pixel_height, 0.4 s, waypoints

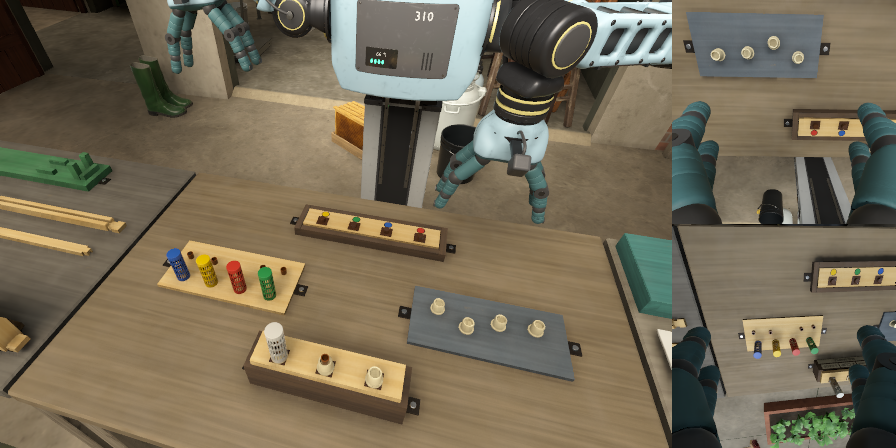R -205 245 653, 9 99 -11, 96 -12 -25, 112, tips 19 -66 131, 19 66 131, -19 66 131, -19 -66 131. L 215 356 420, 0 100 0, -97 0 25, 112, tips 19 66 131, 19 -66 131, -19 -66 131, -19 66 131. Base. Camera 598, -1 69 72, 100 1 0

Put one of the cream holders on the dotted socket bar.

R176089303482474479500 L487198242500500500500 B500500500
